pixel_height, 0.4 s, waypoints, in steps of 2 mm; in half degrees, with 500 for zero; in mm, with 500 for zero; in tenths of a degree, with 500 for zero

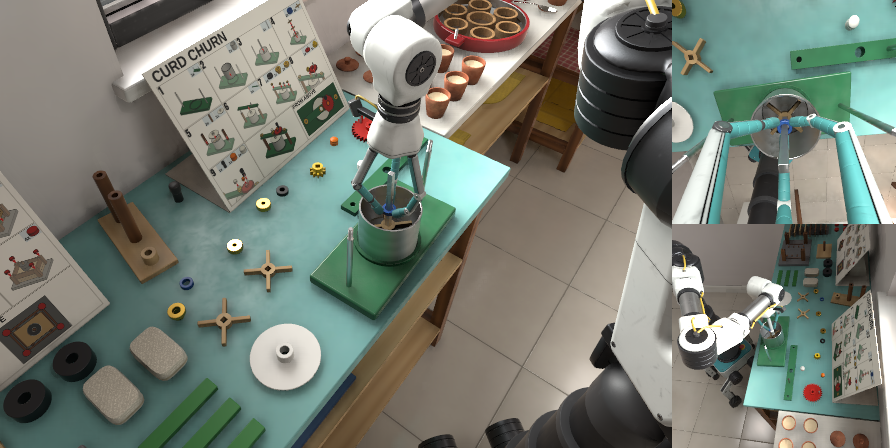R 90 645 587, 1 100 0, 96 -1 28, 18, tips 0 -14 199, 13 8 199, -14 8 199. Base. Camera 1556, 0 76 65, 100 0 0

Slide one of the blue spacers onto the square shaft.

R386214444500500500485t499508498i488495496m515491494 B500500500
